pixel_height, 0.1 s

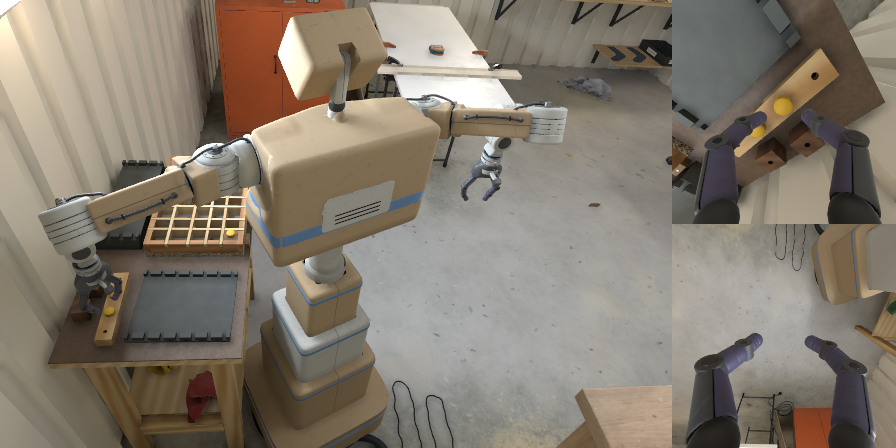R 541 945 1142, 0 100 0, -100 0 -9, 49, tips 0 -33 146, 0 33 147. L -541 1059 733, 0 100 1, -57 1 -82, 40, tips 0 29 146, 0 -28 147. Base. Camera 1137, 6 69 72, 100 -8 0

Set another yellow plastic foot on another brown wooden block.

R475196192500500500501i500501500 L105305068500500501501t500500500i500500500 B500500500
